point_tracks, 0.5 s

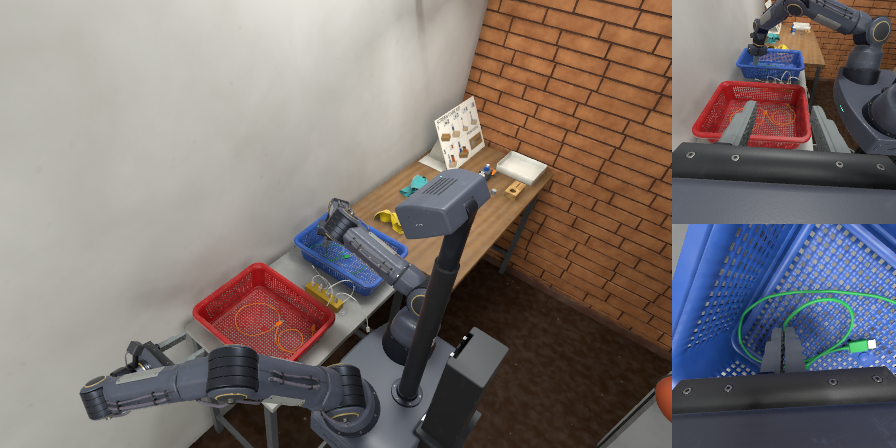R -40 82 1880, -23 63 74, 97 15 17, 2. L -360 301 1119, 58 -28 76, 78 47 -42, 60. Base. Camera 2157, 6 -75 -66
0: (331.9, 224.4, 1.791)
1: (322.8, 242.3, 1.878)
2: (327.9, 243.1, 1.882)
10: (145.2, 370.6, 1.028)
11: (199.6, 354.5, 1.102)
12: (178.8, 335.5, 1.136)
base: (0.000, 0.000, 0.000)

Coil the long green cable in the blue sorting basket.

0: (337.6, 226.0, 1.812)
1: (328.7, 243.6, 1.899)
2: (333.4, 244.5, 1.902)
10: (145.3, 370.3, 1.028)
11: (199.7, 354.2, 1.102)
12: (178.9, 335.3, 1.136)
